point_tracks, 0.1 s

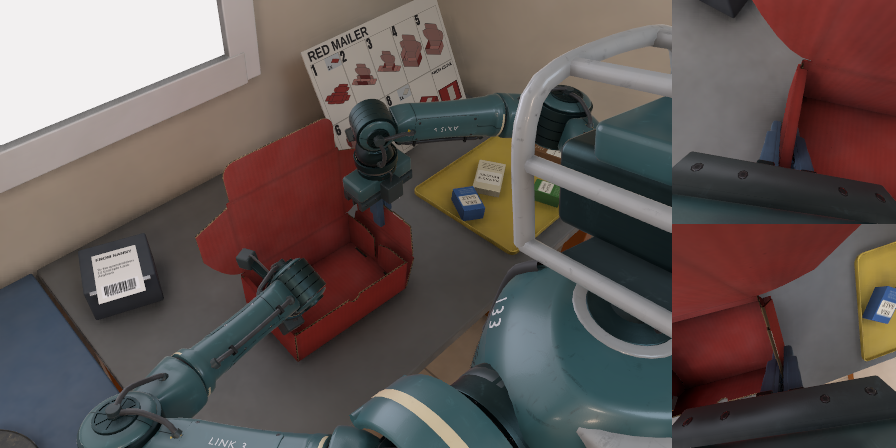R 81 -13 1043, 13 65 75, 78 -53 33, 2. L -119 160 1009, -32 36 88, 78 -42 46, 11. Base. Camera 836, -1 -72 -69
0: (375.8, 166.6, 0.953)
1: (376.0, 219.2, 1.039)
2: (385.5, 212.5, 1.047)
10: (282.3, 299.6, 0.904)
11: (273.0, 312.3, 1.016)
12: (257.6, 321.3, 1.002)
base: (0.000, 0.000, 0.000)

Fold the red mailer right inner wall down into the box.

0: (373.8, 165.4, 0.950)
1: (370.2, 220.7, 1.033)
2: (386.3, 209.6, 1.045)
10: (285.5, 306.6, 0.916)
11: (272.7, 319.2, 1.026)
12: (258.7, 327.5, 1.012)
